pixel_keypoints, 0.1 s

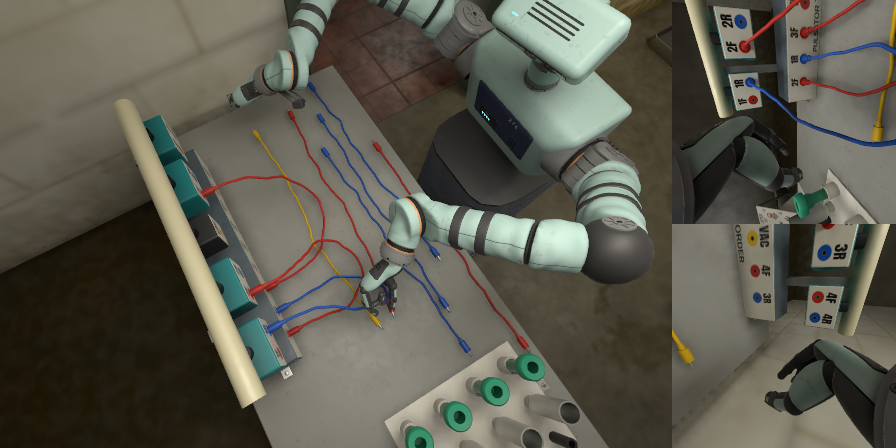R -239 -322 893, -37 -33 87, -84 52 -17, 12, tips 13 22 104, 13 56 105, 6 36 63. L 94 168 712, 28 86 43, 92 -36 11, 12, tips 12 -22 104, 13 -56 105, 5 -36 62. Base. Camera 912, -2 -34 -94

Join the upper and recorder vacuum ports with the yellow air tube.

R417331560415323553404330553t500500500i500500500m500500500 L529560568551623564535633563t501500501i499500500m500500500 B500500500
